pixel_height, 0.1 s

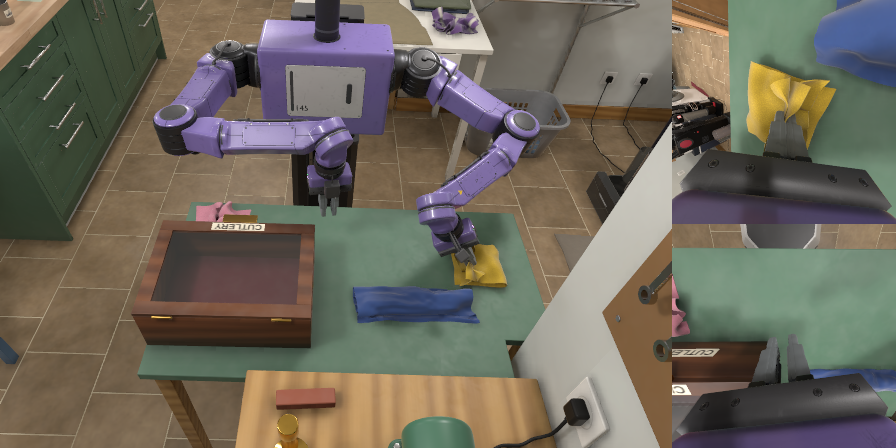R 13 808 797, 0 100 0, 98 0 18, 15. L 364 898 724, 56 83 0, -83 56 0, 3. Base. Camera 931, 3 73 68, 100 -4 0

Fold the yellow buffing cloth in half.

R327208122 L467260026500500497502 B500500500
